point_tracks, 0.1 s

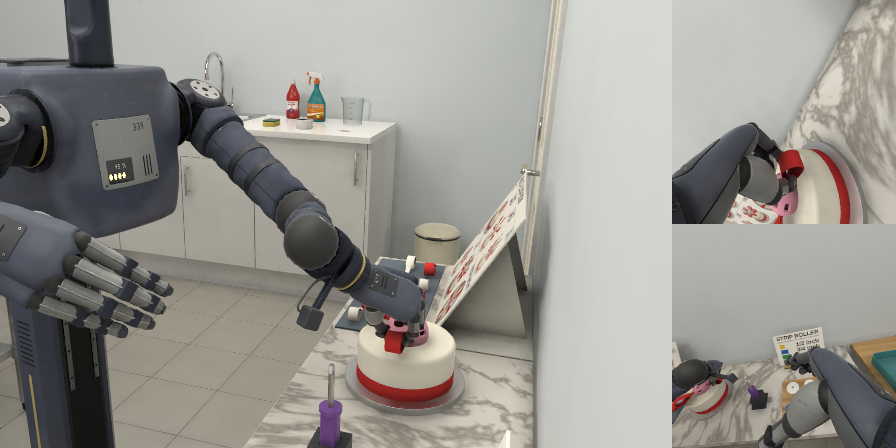R -211 53 586, 42 44 79, 82 18 -54, 96, tips 15 -12 123, 21 106 124, 4 106 125, -13 107 122, -28 104 102. L 95 170 907, 16 66 73, -96 -6 26, 3, tips 15 -31 124, 16 -56 126, 6 -43 70, -10 -41 62, -21 -39 56. Base. Camera 545, 2 -96 -29
0: (11.8, 222.5, 0.491)
1: (81.1, 264.3, 0.617)
2: (156.3, 292.4, 0.554)
3: (0.015, -0.012, 0.123)
4: (0.021, 0.106, 0.124)
5: (0.004, 0.106, 0.125)
6: (-0.013, 0.107, 0.122)
7: (-0.028, 0.104, 0.102)
10: (391.3, 289.9, 0.819)
11: (390.8, 335.5, 0.911)
12: (406.3, 337.3, 0.904)
13: (0.015, -0.031, 0.124)
14: (0.016, -0.056, 0.126)
15: (0.006, -0.043, 0.070)
16: (-0.010, -0.041, 0.062)
17: (-0.021, -0.039, 0.056)
base: (0.000, 0.000, 0.000)

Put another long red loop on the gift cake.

0: (12.3, 222.2, 0.491)
1: (81.5, 264.0, 0.617)
2: (156.7, 292.1, 0.555)
10: (393.3, 293.2, 0.822)
11: (393.3, 336.4, 0.915)
12: (406.7, 337.9, 0.910)
13: (0.015, -0.035, 0.124)
14: (0.017, -0.052, 0.125)
17: (-0.021, -0.040, 0.056)
